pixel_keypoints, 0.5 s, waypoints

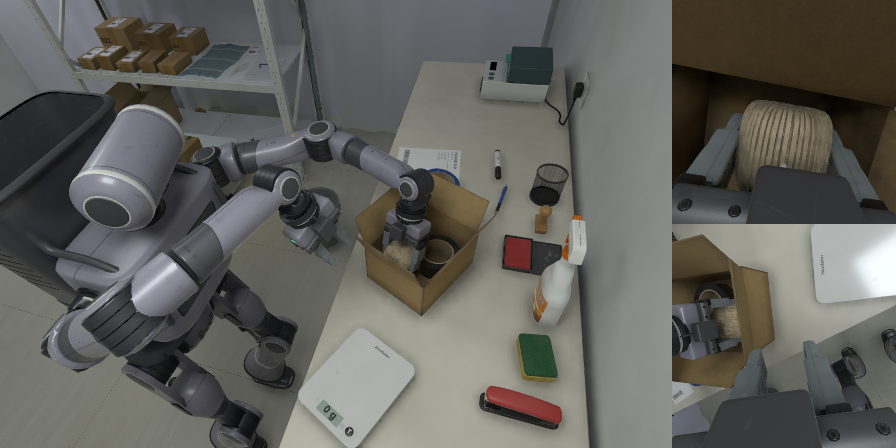R 1 51 816, 46 55 70, -58 78 -24, 38. L 160 82 1022, -6 80 60, -71 -46 54, 74. Camera 915, -11 -67 -73

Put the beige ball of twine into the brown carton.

R491495512535524499518559508 L571512541550555535577580541
